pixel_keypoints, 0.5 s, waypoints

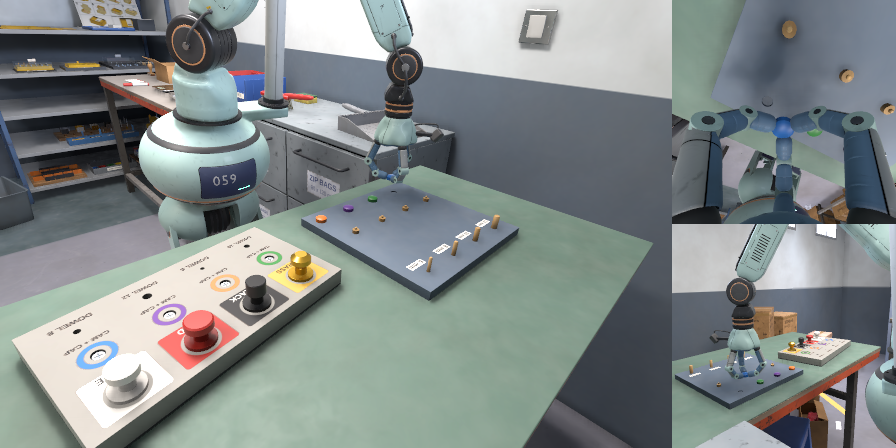R 130 -105 892, -4 88 47, -68 32 -66, 17, tips 0 -18 132, 14 8 132, -14 8 131. Base. Camera 383, 4 -88 -47

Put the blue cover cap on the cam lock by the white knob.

R531351378530433382524438391t500507496i488493491m512494492 B499500500
